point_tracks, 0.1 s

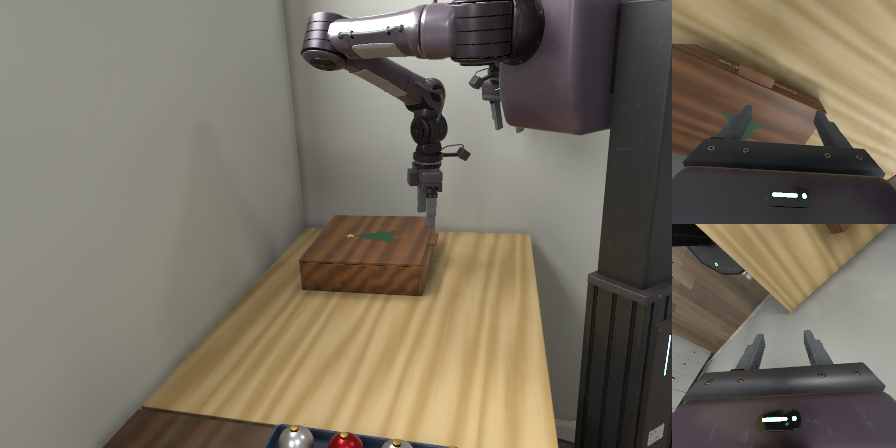R 446 -253 1398, 26 86 44, -55 -24 80, 56. L 218 -24 1317, 3 93 36, 6 36 -93, 90. Base. Camera 604, -8 -94 -33
0: (502.4, 79.3, 1.346)
1: (520.3, 126.3, 1.368)
2: (496.4, 123.5, 1.428)
10: (426.6, 165.3, 1.273)
11: (430.1, 221.4, 1.266)
12: (420.3, 205.7, 1.368)
base: (0.000, 0.000, 0.000)

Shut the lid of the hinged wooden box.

0: (502.4, 79.3, 1.345)
1: (520.2, 126.4, 1.368)
2: (496.4, 123.5, 1.428)
10: (420.6, 166.8, 1.254)
11: (427.5, 223.5, 1.248)
12: (413.3, 207.7, 1.349)
